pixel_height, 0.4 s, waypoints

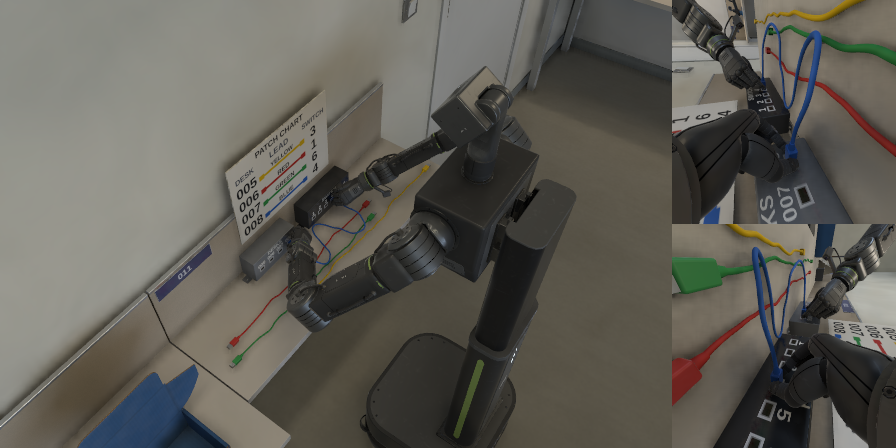R -34 1513 1371, -62 66 43, -59 -3 -81, 2, tips 15 29 103, 13 50 105, 6 38 52, -9 36 47, -18 35 43. L -171 1513 1194, -61 66 45, -58 3 -82, 3, tips 14 -28 104, 14 -49 104, 5 -38 52, -9 -36 47, -19 -35 43. Base. Camera 1554, -2 77 64, 100 2 0

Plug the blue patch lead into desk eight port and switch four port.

R334198042500501500498t499525489i506472485m500500500r500500500l500500500 L290241041500499500497t502473487i505526486m500500500r500500500l500500500 B500500500
